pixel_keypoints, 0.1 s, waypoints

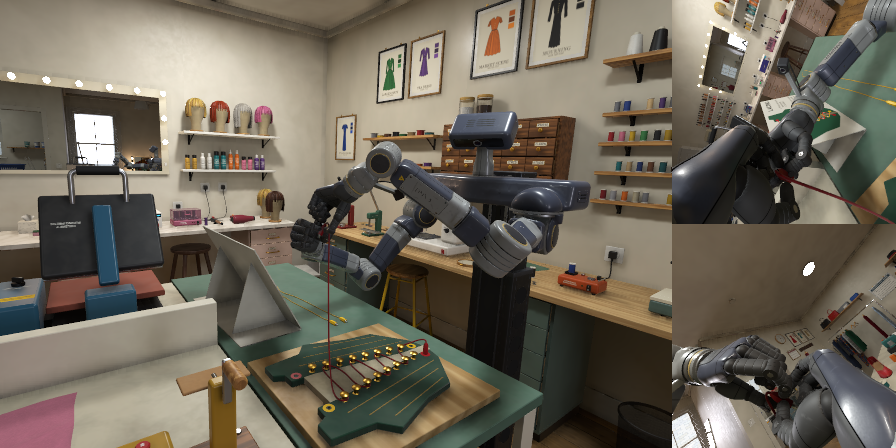R -31 18 895, 56 3 -83, -74 -44 -52, 0, tips 17 37 107, 18 56 108, 7 45 63, -10 43 56, -22 42 51. L -38 19 900, -49 87 2, 45 27 -85, 10, tips 17 -29 106, 18 -65 108, 6 -43 74, -10 -40 66, -22 -39 59. Base. Camera 1380, 3 -99 -17

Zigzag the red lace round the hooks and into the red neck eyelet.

R462507500490513502482506498t503521485i505480484m500499502r500499500l500500500 L507446500485512504482509497t499501499i500500500m500500499r500500500l500500500 B500500500
